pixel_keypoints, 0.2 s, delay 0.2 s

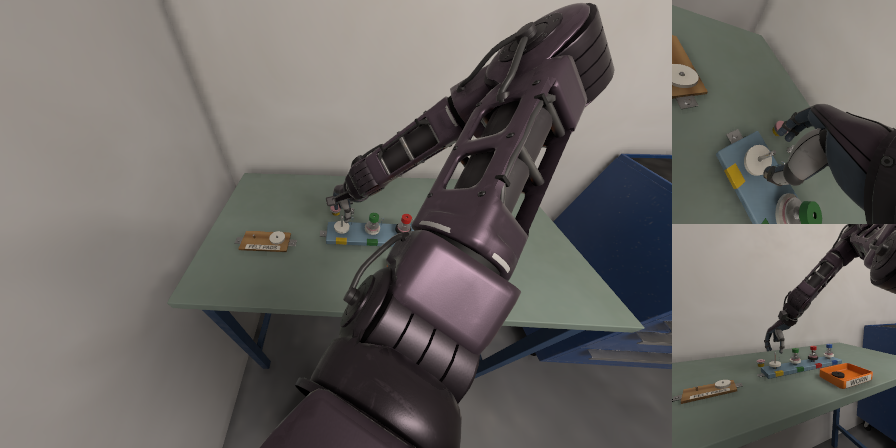R 18 -33 624, 0 69 72, -35 -68 65, 45, tips 13 10 104, 20 68 106, 5 68 106, -8 34 54, -18 33 49. Base. Head -61 46. Camera 1370, 0 -69 -72

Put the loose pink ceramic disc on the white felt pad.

R501399552506467542496444547t500499500i500500500m500500500r500499501l500500500 B500500500
